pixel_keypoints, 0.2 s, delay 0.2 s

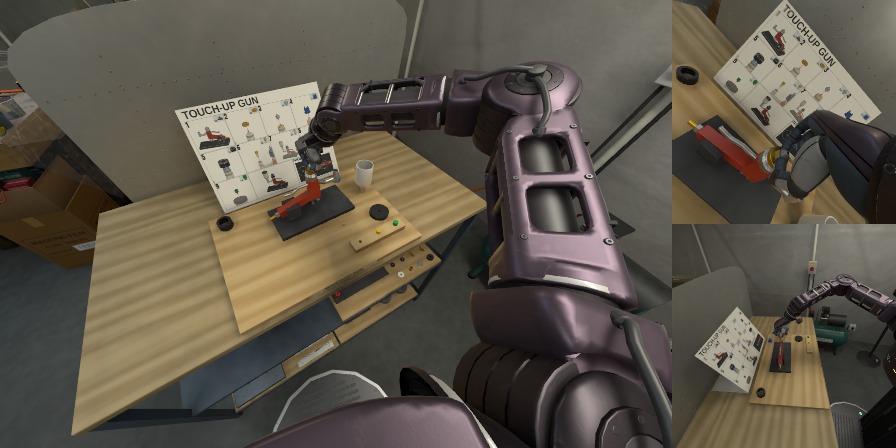R -65 -143 577, 1 64 77, -60 -61 52, 5, tips 14 26 90, 15 50 91, 5 37 54, -8 33 49, -18 33 44. Base. Camera 1380, 0 -64 -77

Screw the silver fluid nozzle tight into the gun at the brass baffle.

R470350501473421502475415498t500506498i501492496m500501499r499502498l500502499 B500500500
